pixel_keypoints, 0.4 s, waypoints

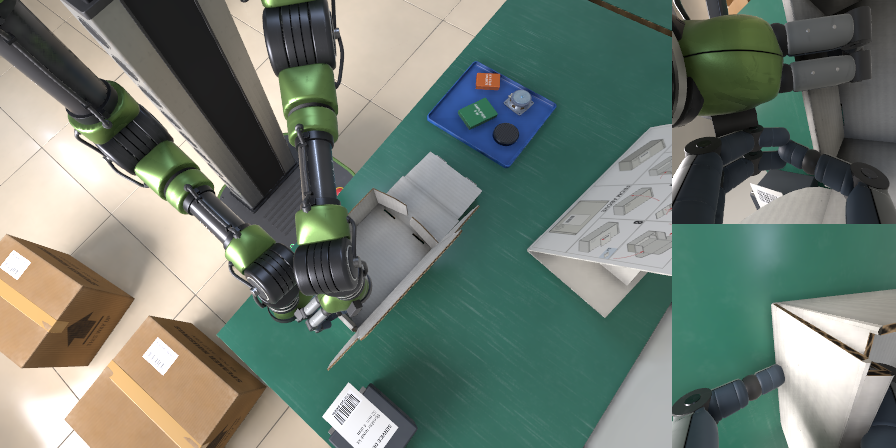R -28 154 834, 49 8 87, 55 -80 -23, 4, tips 0 -7 127, 12 14 129, -12 14 130. L -20 182 734, -30 61 73, 84 -19 50, 0, tips 0 4 129, 12 -4 130, -12 -4 131. Base. Camera 846, -11 -32 -94

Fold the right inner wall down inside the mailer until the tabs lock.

R453612500484609499489600501t500518485i500488494m500483490 L507601505492641508480646505t500499500i500500499m500500499 B499500500
